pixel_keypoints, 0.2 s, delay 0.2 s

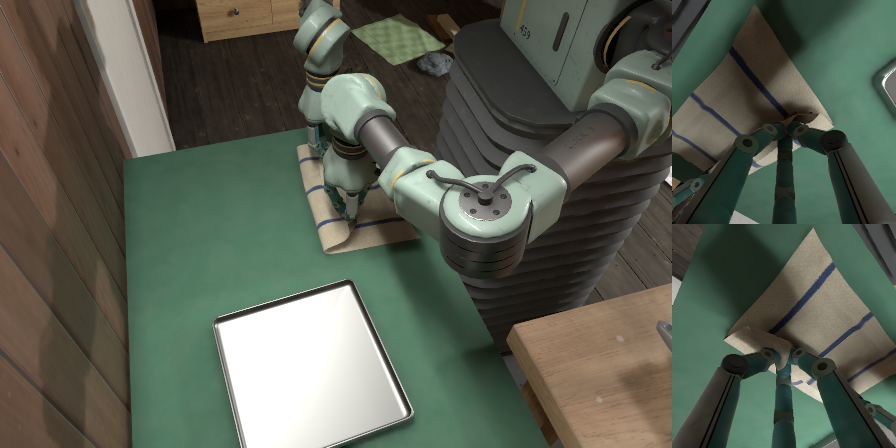R -19 -144 1043, 2 69 73, 42 65 -63, 0, tips 0 -11 148, 5 3 148, -5 2 148. L 22 -28 943, -1 61 79, 9 79 -61, 0, tips 0 13 148, 4 -2 148, -6 -2 149. Base. Camera 753, 0 -65 -76

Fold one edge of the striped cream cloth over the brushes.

R489320512486386520497407502t500525485i470483475m530484475 L516413514515501501512466523t500473484i469518474m532517474 B500500500
